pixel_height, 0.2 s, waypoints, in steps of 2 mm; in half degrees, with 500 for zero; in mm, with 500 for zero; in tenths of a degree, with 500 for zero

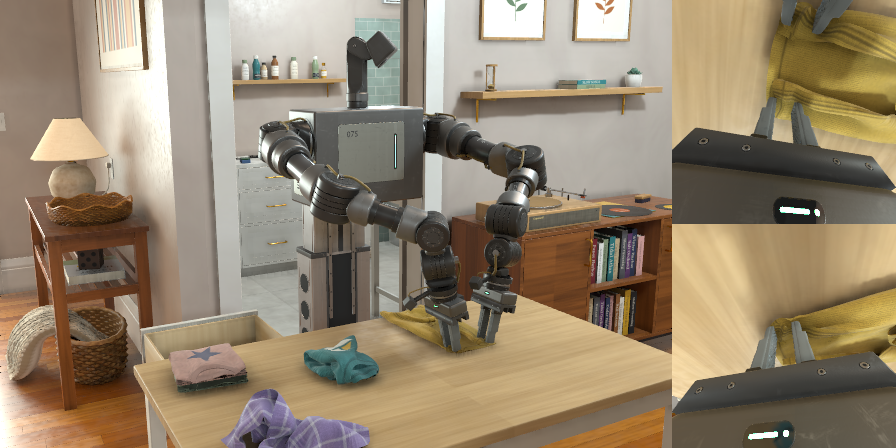R 266 626 1580, 19 98 9, -46 0 89, 23. L 357 627 1629, -19 98 -10, -46 0 89, 23. Base. Camera 1445, 0 21 98, 100 1 0

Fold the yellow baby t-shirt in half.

R450343408500500500498 L484336407501501500499 B500500500
